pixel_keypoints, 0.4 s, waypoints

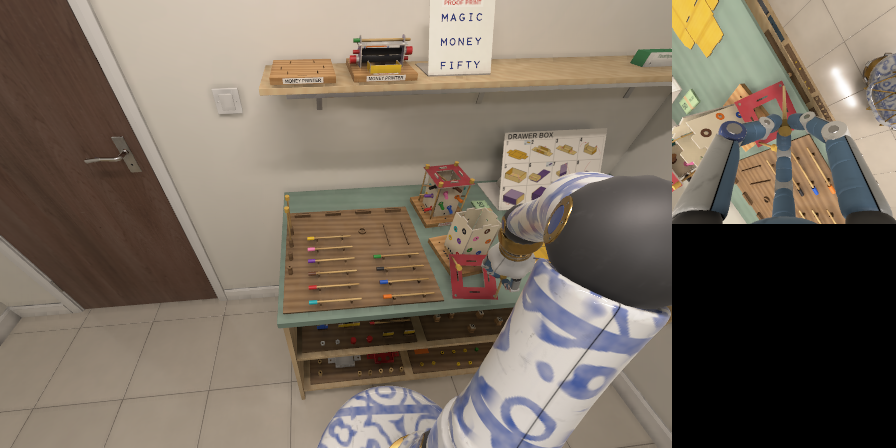R 417 129 714, 31 51 80, -80 59 -7, 9, tips 0 -11 146, 11 7 146, -12 7 146. Base. Head -2 43. Camera 1563, 0 -73 -68

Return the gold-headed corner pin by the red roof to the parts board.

R675537479669566482663573483t500510495i486493492m514492492 B500500500 E500500
